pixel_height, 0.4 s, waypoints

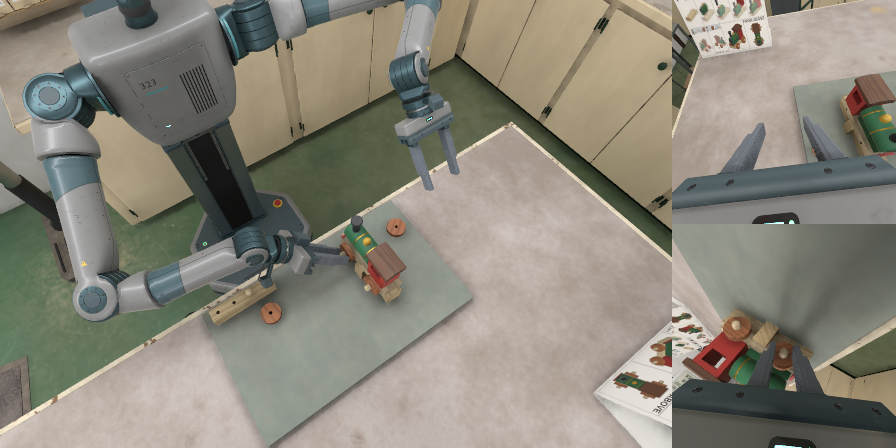R -15 939 397, 75 64 17, -52 41 75, 30. L 237 786 538, 37 75 -55, -83 0 -55, 71. Base. Camera 1008, -2 88 47, 100 3 0

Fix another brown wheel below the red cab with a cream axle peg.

R291270128 L396215219498518499460 B500500500
